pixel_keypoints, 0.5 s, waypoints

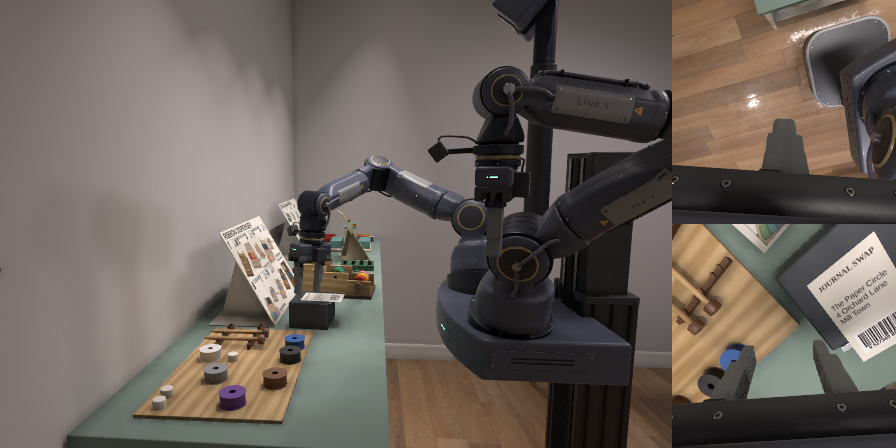R -75 170 1179, -9 99 8, 69 0 72, 56. L 236 36 668, 1 99 13, 43 -12 90, 0. Base. Camera 444, 0 -99 -13

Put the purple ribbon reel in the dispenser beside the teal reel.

R466575300438652305452637332 L659414498657533502655537495 B500500500
